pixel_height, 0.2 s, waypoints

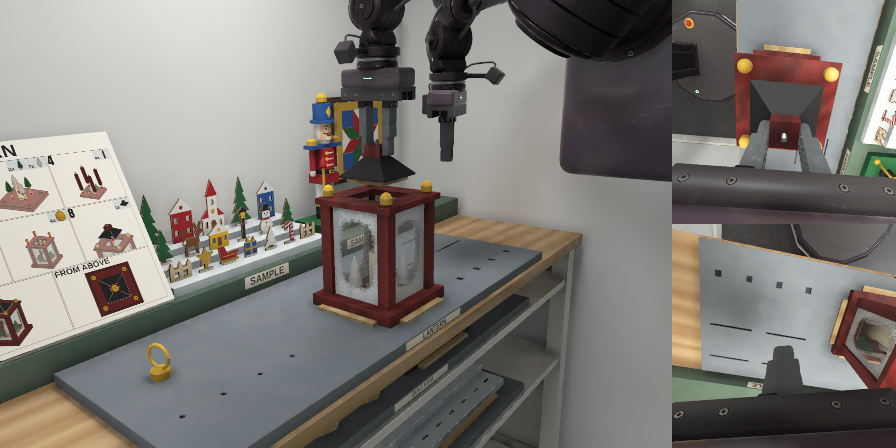R 206 150 1056, 0 100 0, -42 0 -91, 0. L 63 110 888, 0 100 0, -76 0 65, 29. Base. Camera 391, -1 26 97, 100 3 0

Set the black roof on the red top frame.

R446154240 L377154267500501500471 B500500500
